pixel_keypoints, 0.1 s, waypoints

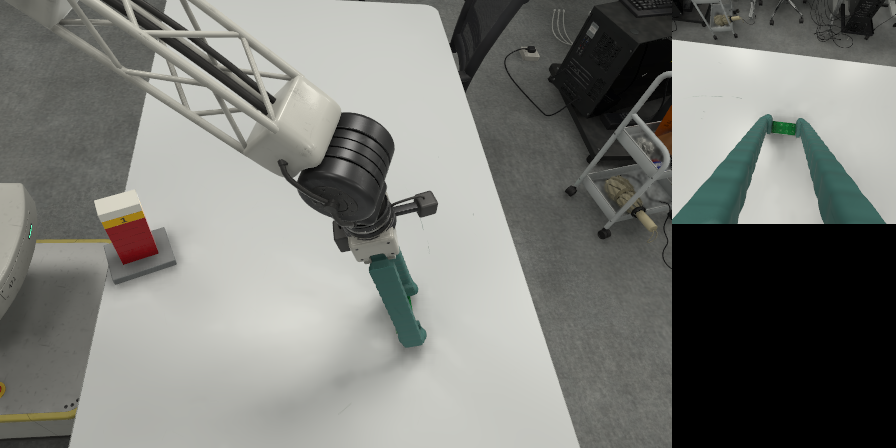R 126 152 873, 28 52 81, 7 83 -56, 63. Camera 825, 10 -57 -82

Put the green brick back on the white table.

R555587509565602505571658512
